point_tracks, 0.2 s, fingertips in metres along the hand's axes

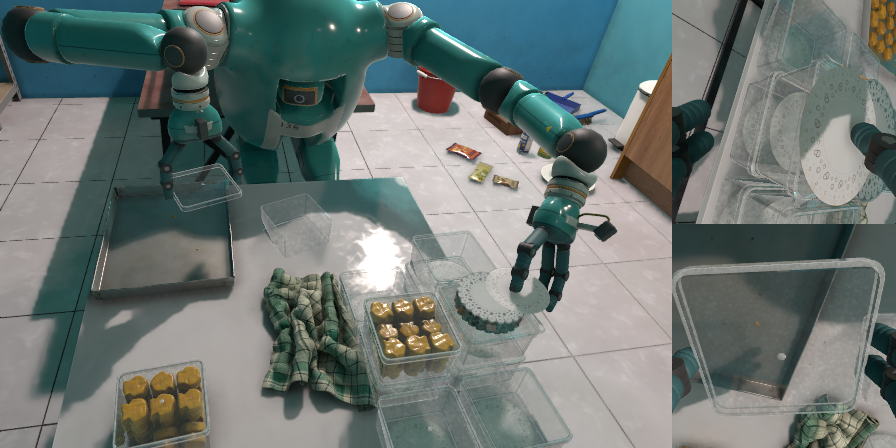R -243 -76 898, -2 84 55, 84 -28 46, 108, tips 0 -64 145, 12 60 147, -12 60 147. L 296 102 744, -37 92 -10, -64 -34 -69, 92, tips 0 54 146, 12 -55 146, -12 -56 147. Camera 642, 7 -78 -62
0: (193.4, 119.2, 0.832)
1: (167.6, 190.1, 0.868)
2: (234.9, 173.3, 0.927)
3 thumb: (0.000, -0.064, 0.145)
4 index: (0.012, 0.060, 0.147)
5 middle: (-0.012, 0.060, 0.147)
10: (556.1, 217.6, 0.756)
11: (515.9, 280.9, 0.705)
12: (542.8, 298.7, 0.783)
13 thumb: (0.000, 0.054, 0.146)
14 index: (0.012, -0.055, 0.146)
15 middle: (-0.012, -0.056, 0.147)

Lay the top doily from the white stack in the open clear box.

0: (193.5, 119.2, 0.832)
1: (171.9, 189.1, 0.872)
2: (231.3, 174.2, 0.924)
3 thumb: (0.000, -0.044, 0.148)
4 index: (0.012, 0.046, 0.148)
5 middle: (-0.012, 0.046, 0.148)
10: (556.2, 217.1, 0.755)
11: (515.8, 280.4, 0.704)
12: (543.2, 298.4, 0.783)
13 thumb: (0.000, 0.055, 0.146)
15 middle: (-0.012, -0.056, 0.146)
